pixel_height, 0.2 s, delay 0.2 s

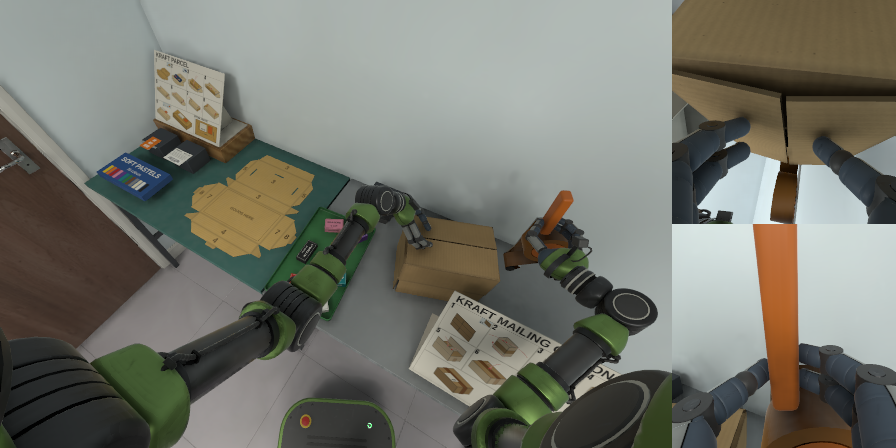R 522 580 422, 20 8 98, 97 -19 -18, 16, tips 0 -16 145, 12 17 146, -12 16 145. L 264 713 481, 66 69 -28, 30 10 95, 51, tips 0 33 145, 12 -36 146, -12 -35 147. Base. Camera 933, 0 81 59, 100 0 0

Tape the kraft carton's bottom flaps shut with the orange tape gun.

R548223354500499499485t500526488i500477489m500479490 L424236212500500501506t500505501i500499500m500499499 B500500500
